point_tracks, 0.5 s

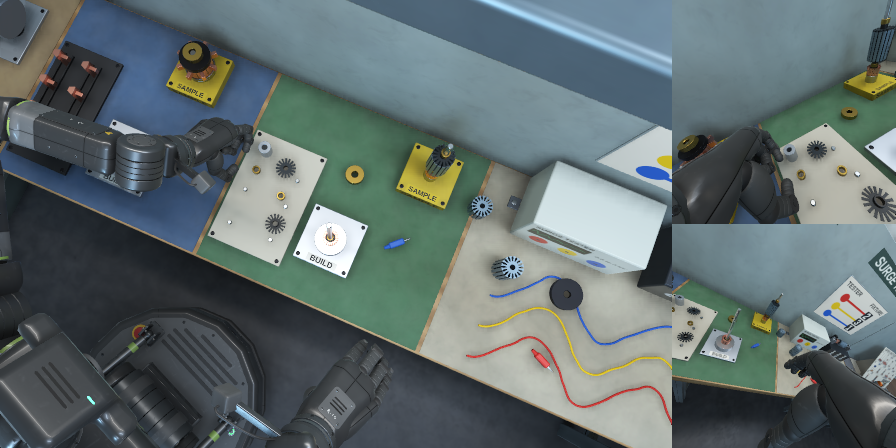R 1 216 751, 0 16 99, 71 -70 11, 96, tips 15 -12 123, 21 106 124, 4 106 125, -13 107 122, -28 104 102. L -174 -117 991, 30 31 90, -49 86 -13, 14, tips 17 -26 107, 17 -68 108, 6 -43 74, -10 -40 66, -22 -39 60. Camera 1800, 0 -16 -99
0: (335.9, 390.1, 0.632)
1: (305.9, 407.9, 0.744)
2: (364.6, 347.4, 0.757)
3: (0.015, -0.012, 0.123)
4: (0.021, 0.106, 0.124)
5: (0.004, 0.106, 0.125)
6: (-0.013, 0.107, 0.122)
7: (-0.028, 0.104, 0.102)
10: (207.7, 129.5, 0.883)
11: (236.3, 167.6, 0.989)
12: (245.8, 151.9, 0.993)
13: (0.017, -0.026, 0.107)
14: (0.017, -0.068, 0.108)
15: (0.006, -0.043, 0.074)
16: (-0.010, -0.040, 0.066)
17: (-0.022, -0.039, 0.060)

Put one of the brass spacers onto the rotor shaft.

0: (336.1, 390.1, 0.633)
1: (306.2, 407.8, 0.745)
2: (364.8, 347.4, 0.758)
10: (210.1, 142.4, 0.892)
11: (244.2, 172.4, 1.000)
12: (247.0, 154.6, 1.006)
17: (-0.021, -0.039, 0.060)
